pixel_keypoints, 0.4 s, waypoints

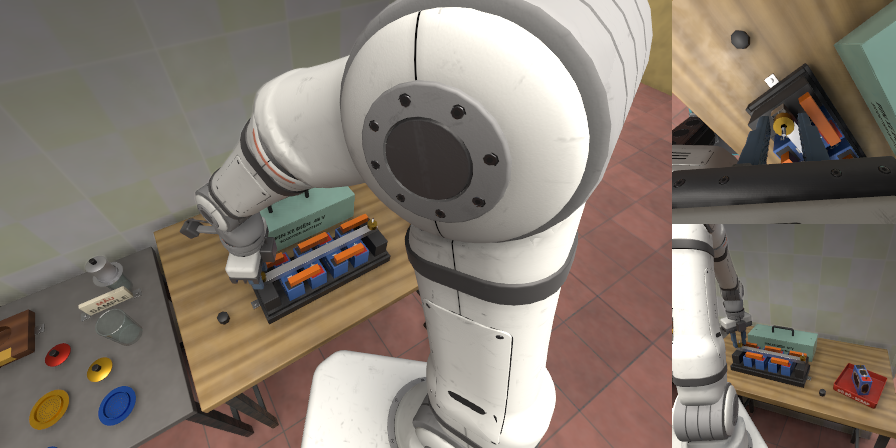R -152 101 617, 0 60 80, 2 -80 60, 29. Base. Head 8 53. Camera 1410, 0 -61 -79

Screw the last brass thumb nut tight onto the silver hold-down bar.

R409524500432586509415564491 B500500500 E499500
